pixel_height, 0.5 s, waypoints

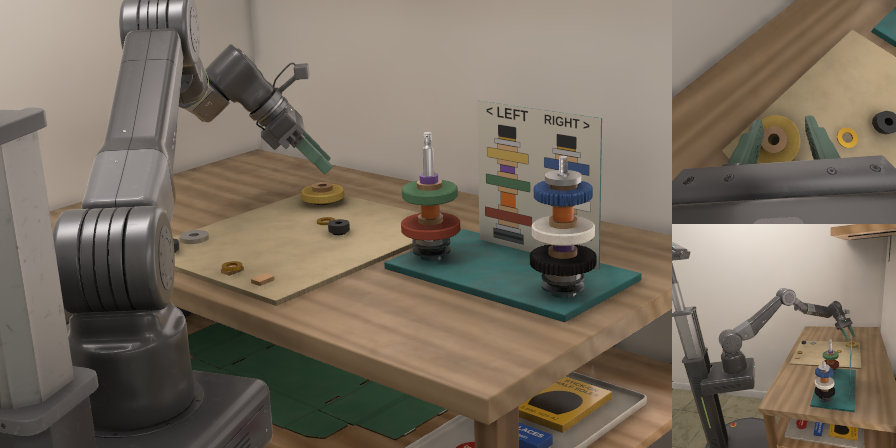R -55 527 1914, 64 77 4, 7 0 -100, 49. Base. Camera 617, -2 32 95, 100 6 0

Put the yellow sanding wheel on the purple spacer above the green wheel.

R320172064500497500500 B500500500
